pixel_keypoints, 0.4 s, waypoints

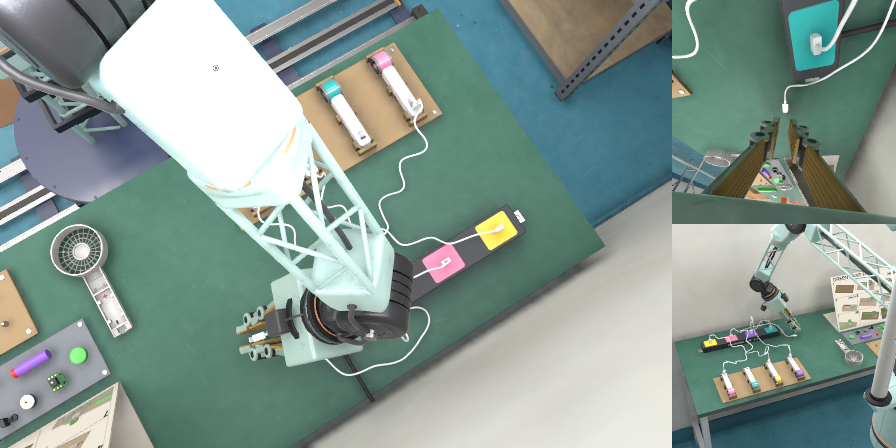R -136 184 943, -54 30 79, 21 95 -22, 19. Base. Camera 1024, 1 -20 -98

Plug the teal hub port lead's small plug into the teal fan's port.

R464639536417649518425683519 B500500500
